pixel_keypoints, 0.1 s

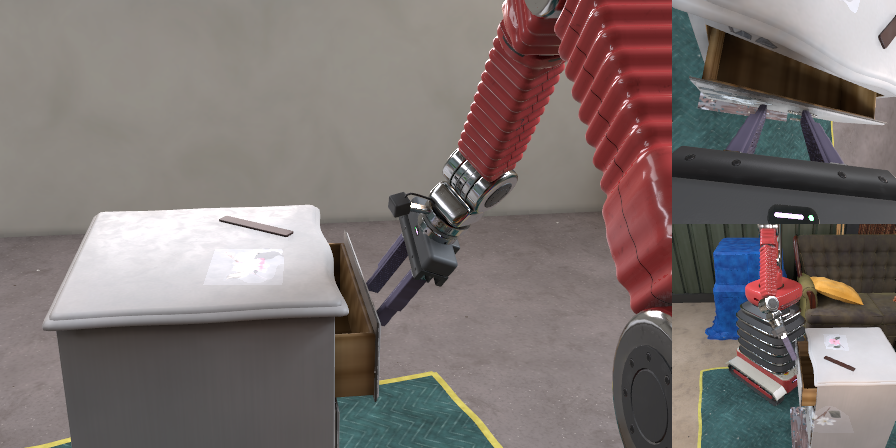R 65 118 1222, -47 67 57, -11 -69 72, 56. Camera 1310, 0 -93 -35

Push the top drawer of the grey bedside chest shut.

R558539497521643496514588496
